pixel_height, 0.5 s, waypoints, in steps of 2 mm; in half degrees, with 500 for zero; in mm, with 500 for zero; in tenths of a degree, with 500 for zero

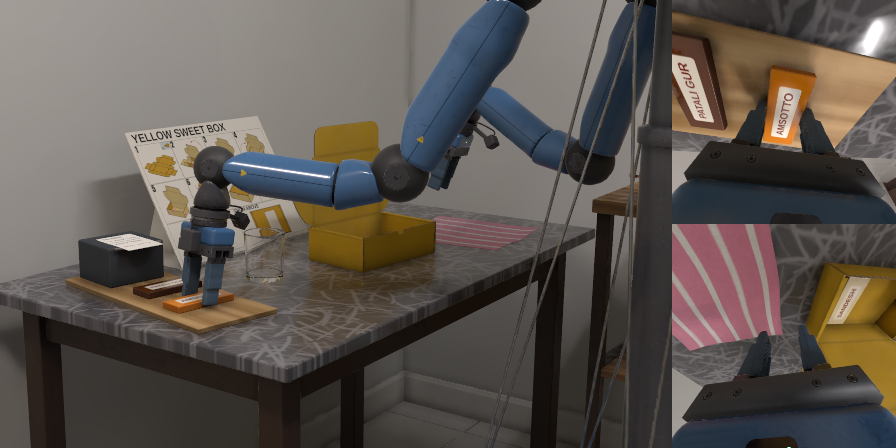R 232 386 2241, -31 95 6, -45 -10 -89, 40. L -234 494 1709, -13 98 -12, 70 0 -71, 48. Base. Camera 1271, 0 21 98, 100 -1 0

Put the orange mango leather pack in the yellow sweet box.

L221260414500517503497 B500500500
